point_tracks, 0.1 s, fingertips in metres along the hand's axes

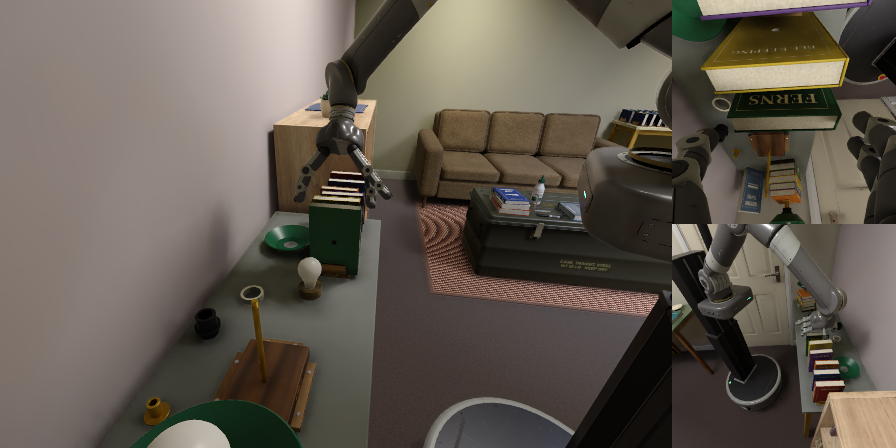R -2 -65 748, -9 100 0, 98 9 -20, 147, tips 0 -86 176, 30 84 178, 0 84 178, -30 122 160. Base. Camera 510, 2 -89 -46
0: (338.5, 144.4, 0.749)
1: (300.2, 192.8, 0.765)
2: (369.4, 197.6, 0.731)
3 thumb: (0.000, -0.086, 0.176)
4 index: (0.030, 0.084, 0.178)
5 middle: (0.000, 0.084, 0.178)
6 ring: (-0.030, 0.122, 0.160)
base: (0.000, 0.000, 0.000)

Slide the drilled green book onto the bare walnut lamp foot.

0: (339.4, 154.7, 0.759)
1: (302.0, 201.9, 0.776)
2: (368.2, 207.7, 0.743)
3 thumb: (0.000, -0.083, 0.177)
4 index: (0.030, 0.082, 0.178)
5 middle: (0.000, 0.081, 0.179)
6 ring: (-0.030, 0.124, 0.158)
